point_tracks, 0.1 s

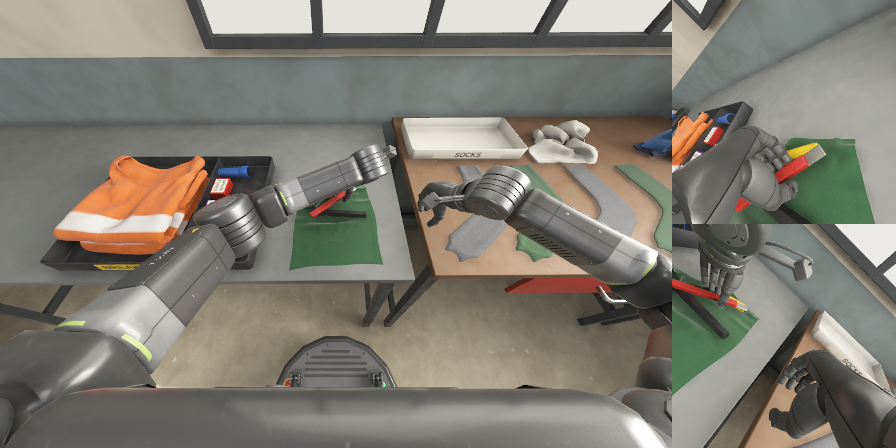R 243 -24 599, 0 57 82, -14 -81 57, 36, tips 15 22 124, 21 72 125, 4 72 125, -12 73 121, -28 74 110. L 14 -91 701, 0 57 82, 66 62 -43, 23, tips 15 -27 124, 21 -66 126, 4 -65 126, -12 -66 122, -28 -68 109. Base. Head 0 52. Camera 559, 0 -57 -82
0: (444.1, 181.6, 0.500)
1: (429.9, 222.5, 0.583)
2: (422.2, 206.0, 0.614)
3: (0.015, 0.022, 0.124)
4: (0.021, 0.072, 0.125)
5: (0.004, 0.072, 0.125)
6: (-0.012, 0.073, 0.121)
7: (-0.028, 0.074, 0.110)
10: (340.2, 163.8, 0.603)
11: (344.1, 197.9, 0.692)
12: (334.9, 190.1, 0.711)
13: (0.015, -0.027, 0.124)
14: (0.021, -0.066, 0.126)
15: (0.004, -0.065, 0.126)
16: (-0.012, -0.066, 0.122)
17: (-0.028, -0.068, 0.109)
base: (0.000, 0.000, 0.000)
head: (0.002, 0.908)

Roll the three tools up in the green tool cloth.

3: (0.015, 0.021, 0.124)
10: (340.3, 163.9, 0.603)
11: (343.1, 197.1, 0.695)
12: (335.9, 191.0, 0.709)
13: (0.015, -0.031, 0.124)
14: (0.021, -0.060, 0.126)
15: (0.004, -0.059, 0.126)
16: (-0.012, -0.061, 0.122)
17: (-0.028, -0.063, 0.109)
